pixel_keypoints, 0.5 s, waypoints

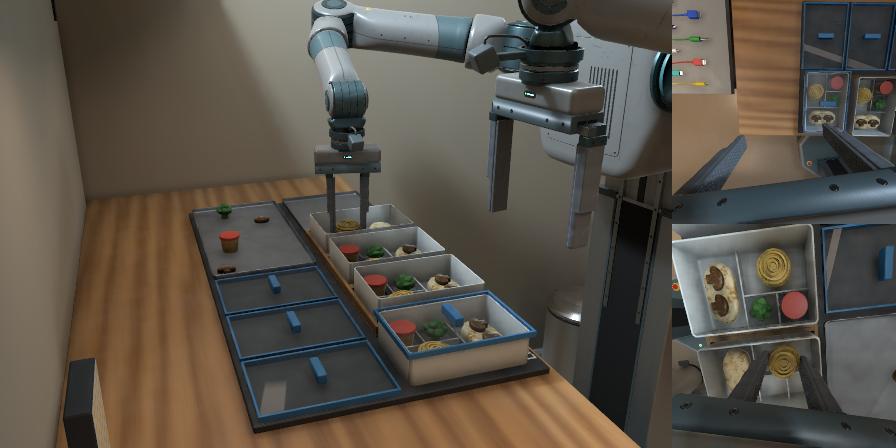R 25 4 1369, 2 93 36, -100 3 -3, 50. L 241 -7 810, 2 93 36, -44 -31 84, 128. Base. Camera 1399, -2 -93 -35

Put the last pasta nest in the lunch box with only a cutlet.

R510435507530517507493519506 L705344500 B500500500
